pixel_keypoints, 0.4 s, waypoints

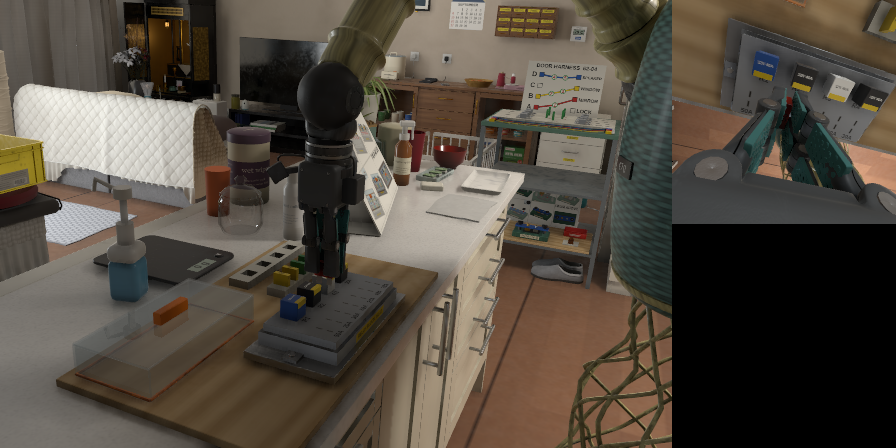R -15 52 878, -4 94 33, 42 -28 86, 8. Base. Camera 472, 4 -95 -32

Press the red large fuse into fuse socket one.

R492479450485609455491600448 B500500500
